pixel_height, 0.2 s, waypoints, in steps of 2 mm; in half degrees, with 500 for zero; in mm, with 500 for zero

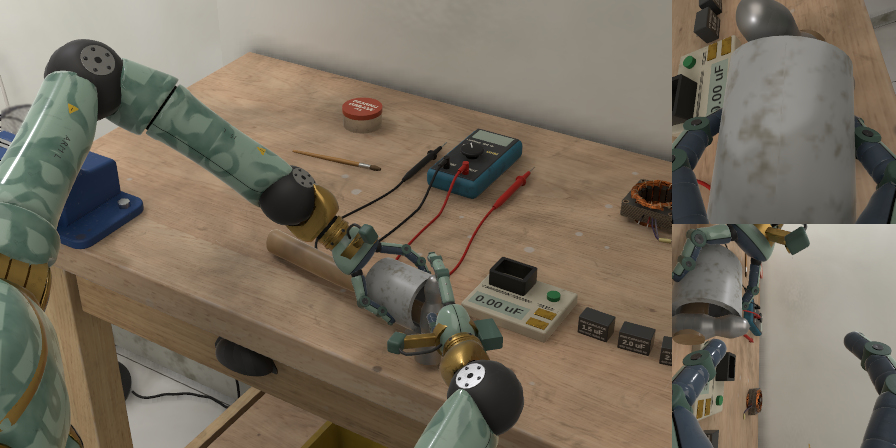R 76 669 917, -19 3 98, 0 -100 3, 62, tips 0 -36 96, 0 37 97. L 54 747 1020, 75 60 -29, -60 42 -68, 57, tips 0 36 96, 0 -32 97. Camera 1691, -2 54 84, 100 3 0

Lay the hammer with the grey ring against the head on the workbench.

R432290511500500500499t500499500i500500500 L413300464503500504485t500461488i500549473
